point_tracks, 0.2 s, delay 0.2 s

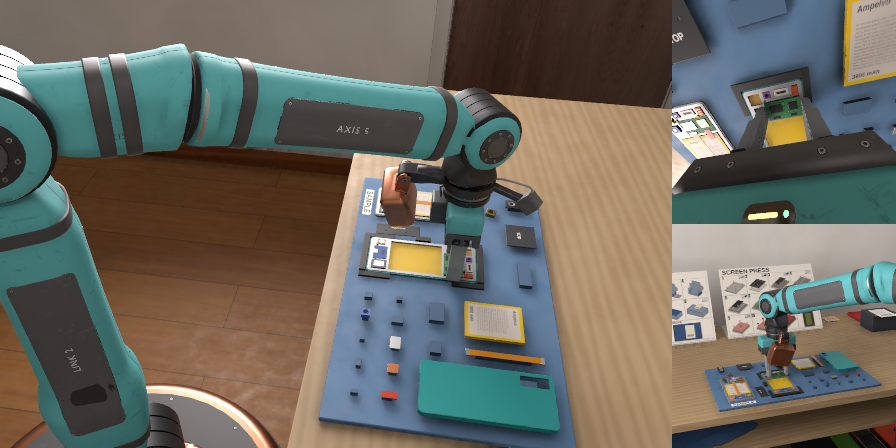R 176 53 944, -2 77 64, -15 63 -76, 47. Camera 666, 2 -77 -64
0: (465.2, 194.1, 0.868)
1: (453.2, 243.9, 0.970)
2: (453.1, 274.3, 0.919)

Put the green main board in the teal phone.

0: (465.6, 195.6, 0.869)
1: (453.6, 238.8, 0.982)
2: (453.4, 282.8, 0.908)
